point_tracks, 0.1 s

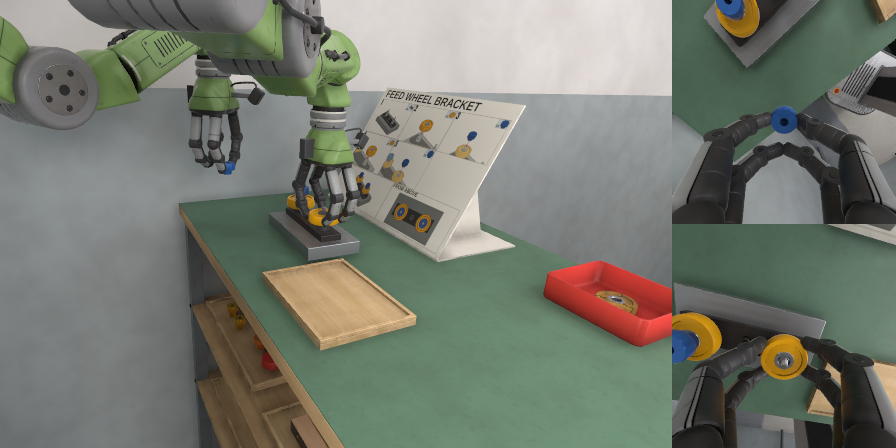R -21 -19 817, -5 94 34, 67 28 -69, 36, tips 19 -26 146, 18 26 146, -18 26 146, -18 -26 146. L -218 -113 850, -4 94 33, -23 31 -92, 22, tips 18 19 146, 18 -19 147, -18 -6 142, -18 6 142. Base. Camera 323, 5 -94 -33
0: (326.0, 144.3, 0.777)
1: (313.1, 208.2, 0.836)
2: (333.6, 216.5, 0.798)
3: (0.019, -0.026, 0.146)
4: (0.018, 0.026, 0.146)
5: (-0.018, 0.026, 0.146)
6: (-0.018, -0.026, 0.146)
10: (213.4, 93.9, 0.810)
11: (210.9, 163.9, 0.831)
12: (221.6, 159.5, 0.869)
13: (0.018, 0.019, 0.146)
14: (0.018, -0.019, 0.147)
15: (-0.018, -0.006, 0.142)
16: (-0.018, 0.006, 0.142)
base: (0.000, 0.000, 0.000)

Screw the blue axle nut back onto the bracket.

0: (325.7, 146.0, 0.777)
1: (315.7, 210.8, 0.831)
2: (330.5, 216.9, 0.804)
3: (0.018, -0.015, 0.143)
4: (0.019, 0.012, 0.142)
5: (-0.017, 0.012, 0.142)
6: (-0.017, -0.011, 0.142)
10: (213.4, 93.9, 0.810)
11: (212.9, 163.0, 0.838)
12: (219.7, 160.2, 0.862)
13: (0.018, 0.002, 0.140)
14: (0.022, 0.004, 0.137)
15: (-0.018, 0.003, 0.138)
16: (-0.018, -0.002, 0.138)
base: (0.000, 0.000, -0.001)
